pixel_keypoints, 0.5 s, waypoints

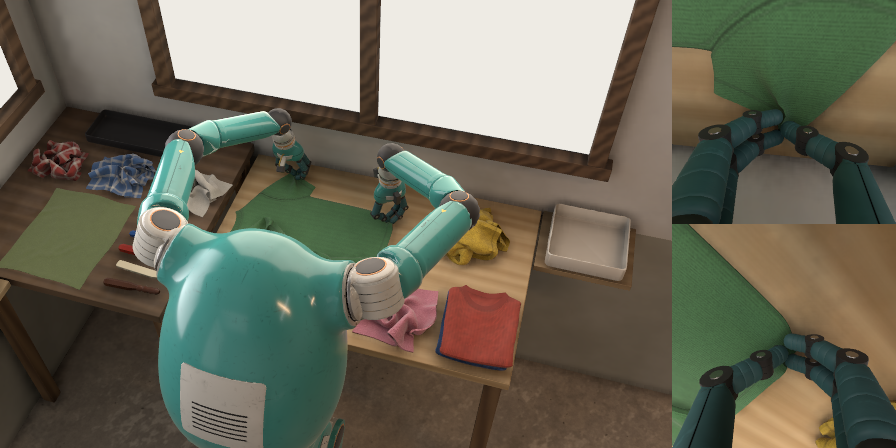R 145 -15 2185, 2 66 75, 88 -36 30, 0, tips 0 -5 139, 12 8 143, -12 8 143. L -117 -149 2308, 16 53 83, -94 -16 28, 0, tips 0 6 140, 12 -9 143, -12 -7 143. Base. Camera 2407, -2 -66 -75

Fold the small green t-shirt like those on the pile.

R550447500546493500552489500t500512496i500487497m500489497 L451385500t500487495i500513496m500513496 B500500500
